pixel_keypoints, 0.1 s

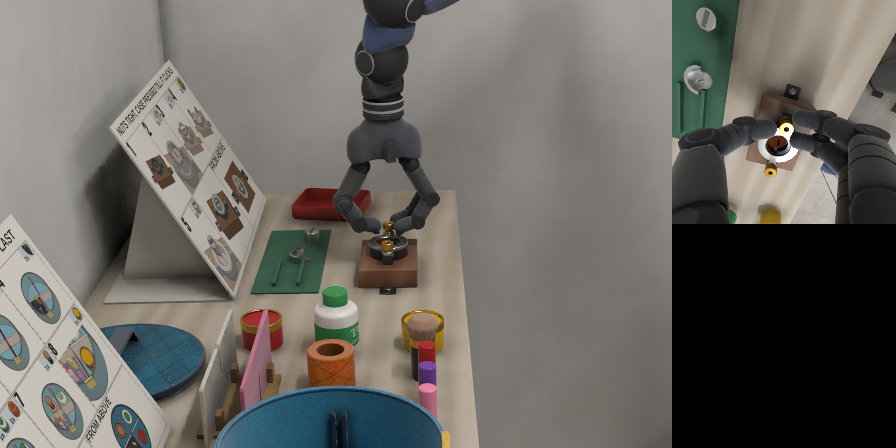R 77 9 1670, 5 93 36, 98 -10 14, 16, tips 0 -20 159, 15 19 160, -15 18 160. Base. Camera 1459, -5 -93 -36

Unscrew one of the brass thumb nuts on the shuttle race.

R547395501537506505563508496t500500500i500500500m500500500 B500500500
